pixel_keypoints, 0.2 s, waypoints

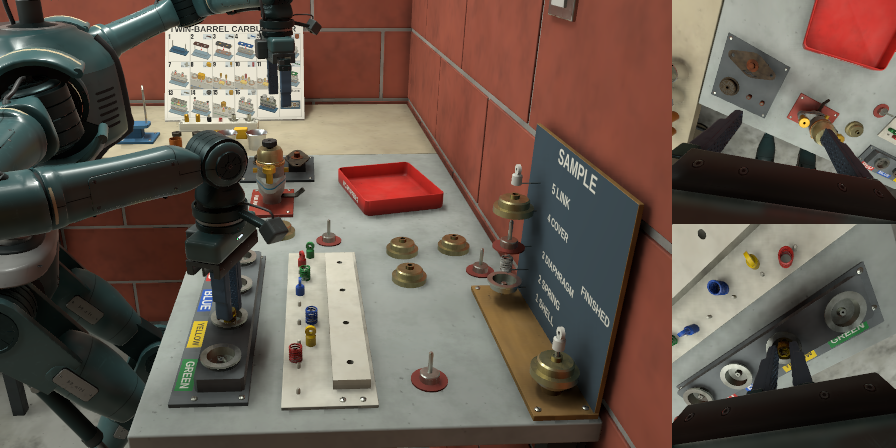R -145 110 859, 1 91 41, -31 39 -86, 17. L -120 -273 1339, 0 91 41, 30 39 -87, 110. Base. Camera 504, 0 -91 -41

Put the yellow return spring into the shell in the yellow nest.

R385500500401607505384633494 L441218500 B500500500
